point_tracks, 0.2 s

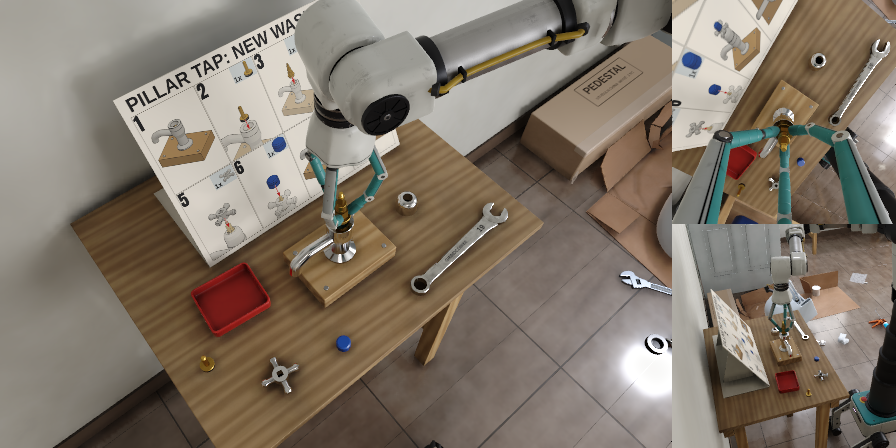R 7 -20 781, 1 53 85, 67 62 -40, 14, tips 0 -14 200, 13 6 200, -10 7 199. Base. Camera 1633, 0 -53 -85
0: (339.8, 156.3, 0.680)
1: (331.8, 202.2, 0.788)
2: (347.7, 216.6, 0.774)
3: (0.000, -0.014, 0.200)
4: (0.013, 0.006, 0.200)
5: (-0.010, 0.007, 0.199)
base: (0.000, 0.000, 0.000)

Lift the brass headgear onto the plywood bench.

0: (339.8, 154.6, 0.676)
1: (334.9, 203.8, 0.782)
2: (344.4, 212.5, 0.774)
3: (0.000, 0.000, 0.195)
4: (-0.004, -0.004, 0.193)
5: (0.000, -0.004, 0.194)
